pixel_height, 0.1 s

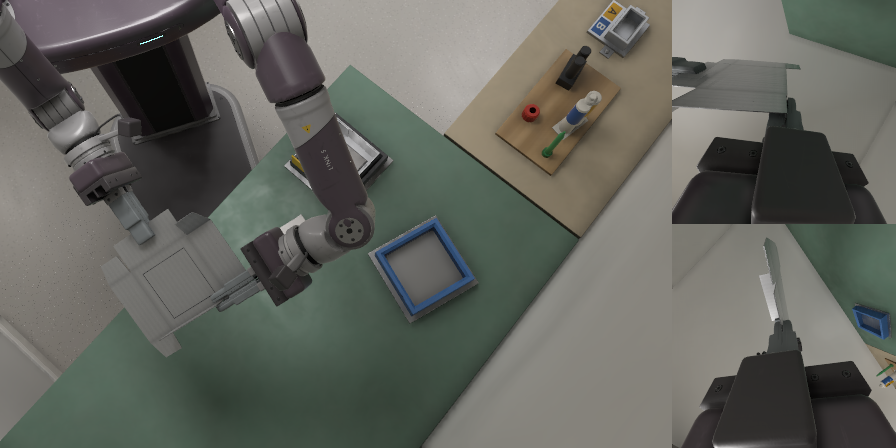R -263 997 258, 56 29 -78, 22 85 47, 0. L -142 998 161, -80 43 -41, 54 22 -82, 5. Base. Camera 1314, 2 96 26, 100 -2 0

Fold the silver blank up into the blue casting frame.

R143232317500500500499 L226301314529484515504 B500500500
